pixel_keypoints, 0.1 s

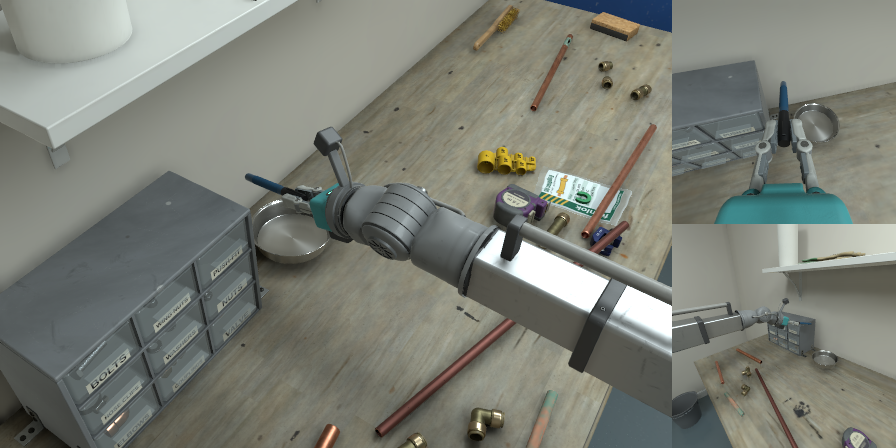R -53 -37 883, -64 -18 75, 72 -48 50, 13. Camera 837, 0 -73 -69

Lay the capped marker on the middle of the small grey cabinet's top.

R478498463410469458420458452
